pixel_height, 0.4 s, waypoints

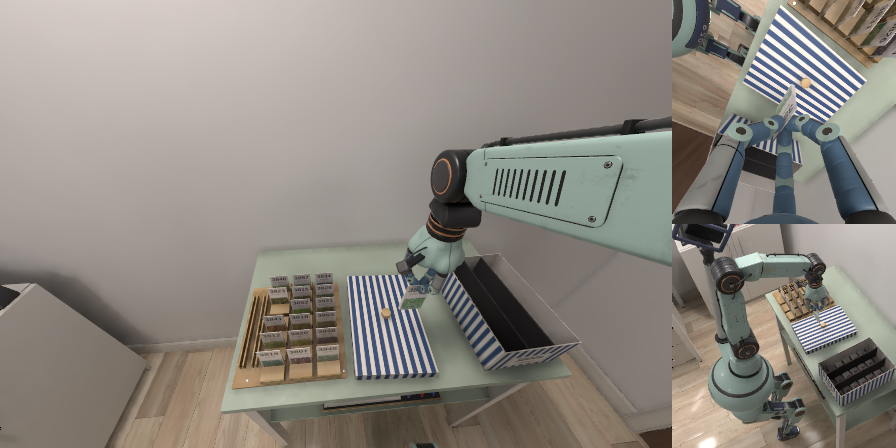R 180 400 282, -1 100 -1, -10 1 100, 0, tips 0 -8 147, 7 5 146, -6 4 147. Base. Camera 622, 0 64 77, 100 0 0

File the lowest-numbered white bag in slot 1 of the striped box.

R495293221499498499500t500511494i492492494m508490493 B500500500
